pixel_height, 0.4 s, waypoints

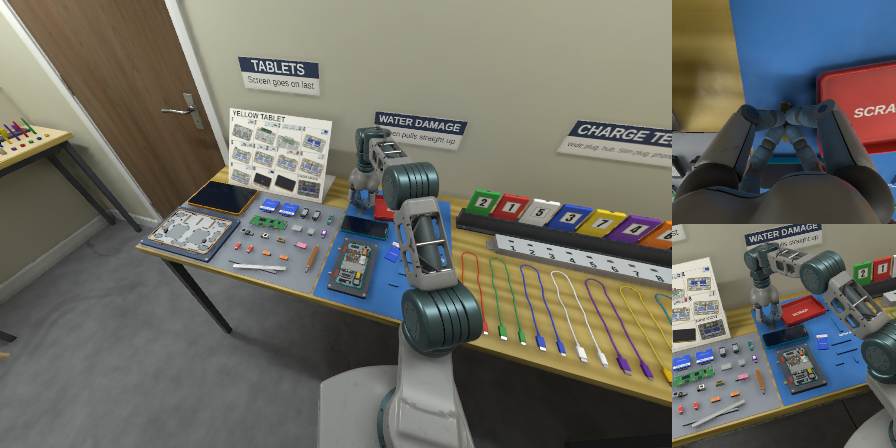R 100 615 704, 0 100 0, 48 0 -88, 6, tips 0 -10 157, 16 0 155, 0 15 156, -12 0 153. Base. Camera 633, 0 72 70, 100 0 0

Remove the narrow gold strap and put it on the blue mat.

R361203018500500500536t500478499i515500501m500515501r483500502 B500500500
